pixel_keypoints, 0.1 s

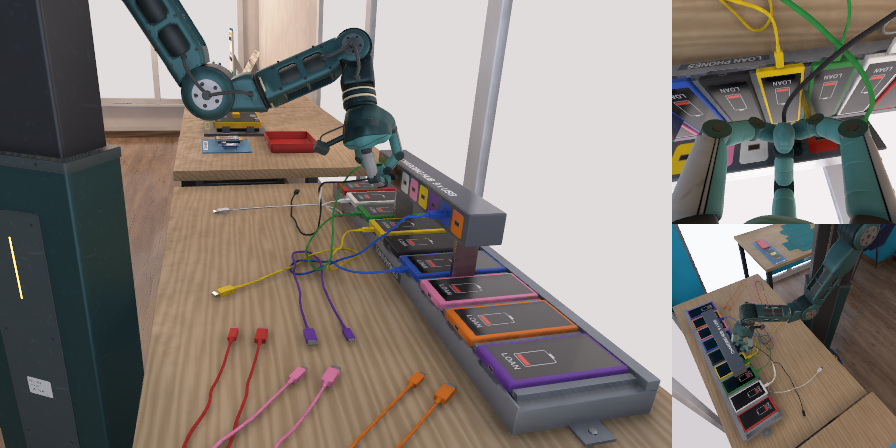R 102 -84 972, 39 77 51, 30 -63 72, 16, tips 0 -12 136, 15 8 137, 17 -10 118. Base. Camera 412, 4 -93 -36

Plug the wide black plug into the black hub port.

R534351502556438504559424500t500520483i471483472m500500501 B500500500
